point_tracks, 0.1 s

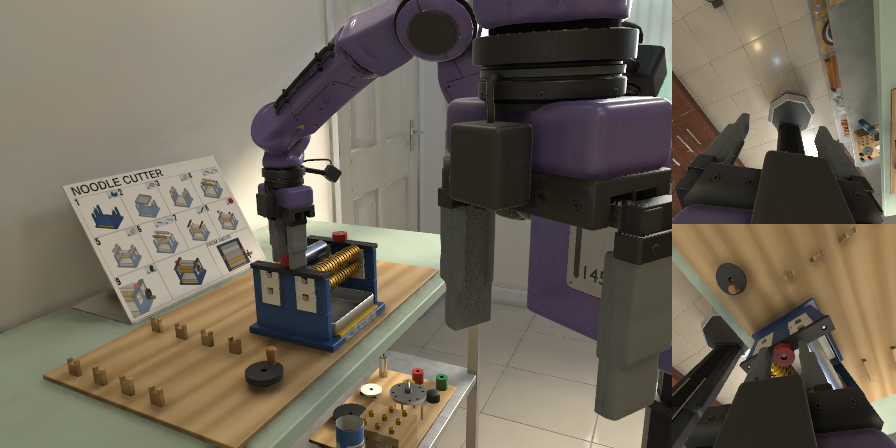R -78 55 939, 4 96 26, -62 -18 76, 40. L 104 59 294, 4 96 26, -46 -21 86, 94. Base. Camera 456, -4 -96 -26
0: (283.6, 185.4, 0.908)
1: (298.5, 260.1, 0.916)
2: (278.4, 251.9, 0.962)
10: (547.6, 102.4, 0.263)
11: (462.7, 300.6, 0.343)
12: (635.4, 387.1, 0.245)
base: (0.000, 0.000, 0.000)

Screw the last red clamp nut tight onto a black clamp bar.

0: (283.2, 185.5, 0.908)
1: (297.9, 260.2, 0.916)
2: (278.3, 251.9, 0.963)
10: (547.6, 102.6, 0.263)
11: (462.6, 300.8, 0.343)
12: (635.3, 387.3, 0.245)
